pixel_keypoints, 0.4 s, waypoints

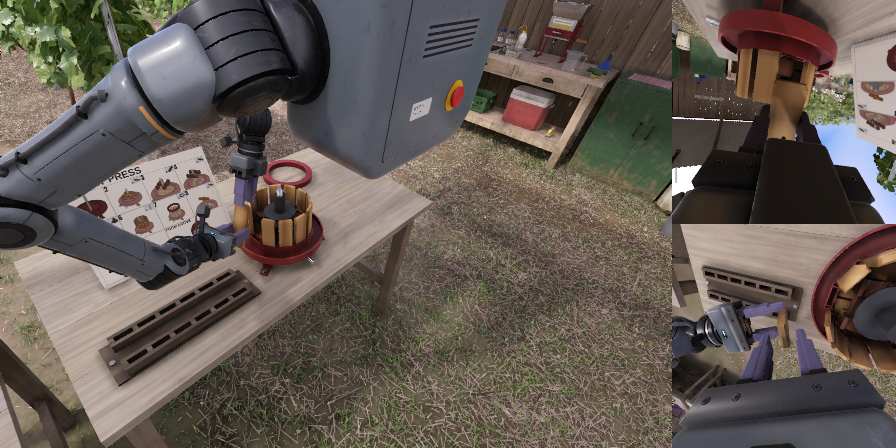R -245 -66 924, -21 91 35, 34 -27 90, 34. L -270 19 952, 34 -27 90, -92 -31 25, 39. Base. Camera 1610, 8 -77 -63

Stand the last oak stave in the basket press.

R413412510405478527409475493 L373529500394505498409513501 B500500500
